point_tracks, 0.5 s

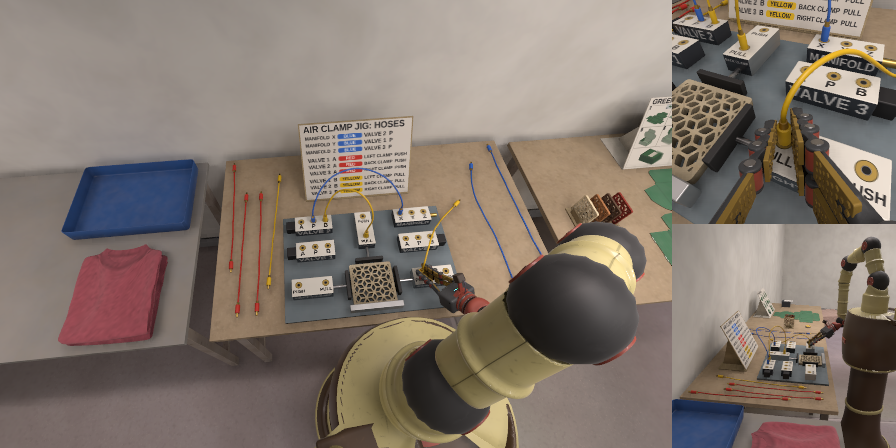R 296 164 1097, -44 -34 83, 86 -44 27, 15. Base. Camera 1108, 0 -51 -86
0: (448.6, 289.7, 0.997)
1: (418.7, 273.9, 1.092)
2: (426.7, 269.0, 1.101)
base: (0.000, 0.000, 0.000)

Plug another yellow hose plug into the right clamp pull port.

0: (448.5, 289.6, 0.996)
1: (416.9, 274.9, 1.090)
2: (428.3, 267.9, 1.103)
